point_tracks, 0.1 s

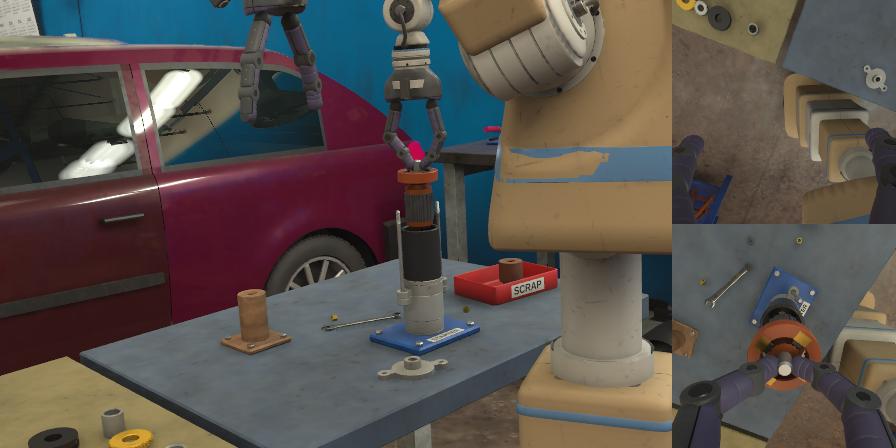R 130 -102 1344, 7 98 19, 91 1 -42, 6, tips 0 -11 145, 0 12 146. L -58 -133 919, 7 98 19, 44 -21 88, 126, tips 0 75 146, 0 -74 147. Base. Camera 470, -7 -98 -19
0: (411.5, 84.8, 1.321)
1: (408.0, 160.1, 1.350)
2: (423.5, 159.8, 1.339)
3: (0.000, -0.011, 0.145)
4: (0.000, 0.012, 0.146)
10: (273.0, -10.3, 0.896)
11: (313.0, 97.3, 0.983)
12: (247.7, 107.6, 0.855)
13: (0.000, 0.075, 0.146)
14: (0.000, -0.074, 0.147)
base: (0.000, 0.000, 0.000)

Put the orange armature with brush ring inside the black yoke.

0: (411.4, 86.8, 1.322)
1: (409.7, 162.0, 1.349)
2: (421.4, 161.8, 1.341)
3: (0.000, 0.012, 0.132)
4: (0.000, -0.022, 0.125)
10: (273.3, -10.3, 0.896)
11: (313.1, 97.3, 0.983)
12: (247.8, 107.5, 0.855)
